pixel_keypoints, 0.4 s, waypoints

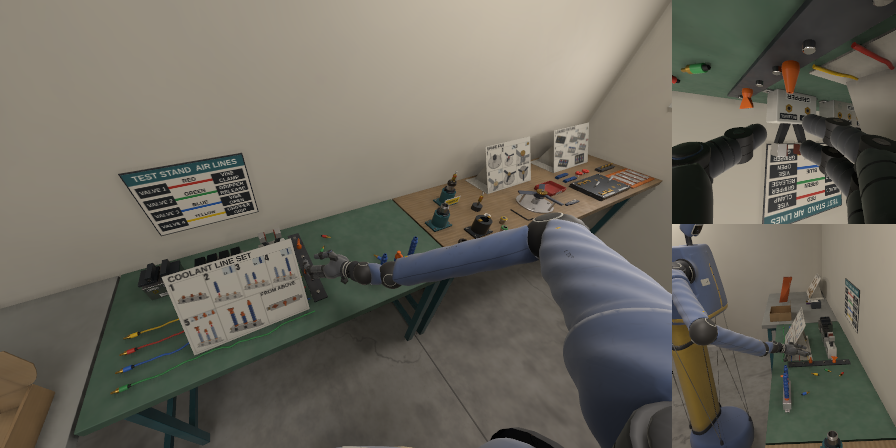R -97 156 991, -74 -5 67, -60 52 -61, 36, tips 0 -30 176, 15 28 178, -15 29 178. Camera 1760, 0 -75 -66

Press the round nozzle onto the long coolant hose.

R495566518480551518470566511t500500500i500500500m500500500
